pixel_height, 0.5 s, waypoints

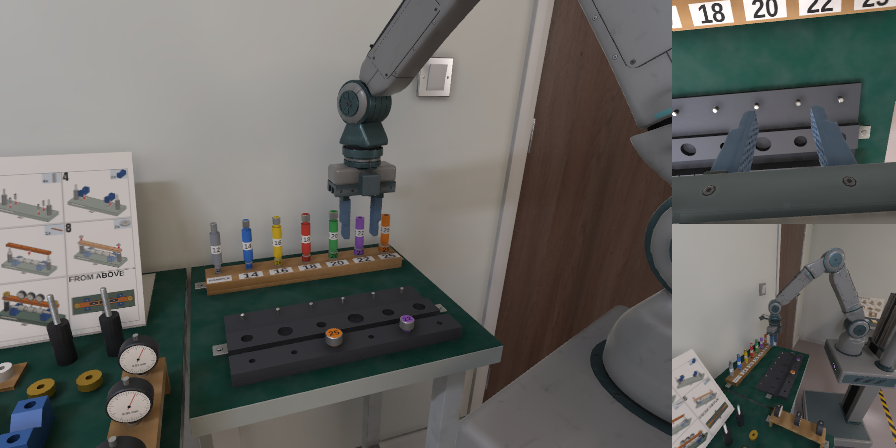R 47 267 680, 0 100 0, 95 0 31, 44. Base. Camera 392, 0 35 94, 100 -1 0

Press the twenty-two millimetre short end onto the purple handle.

R406300065500500500500 B500500500
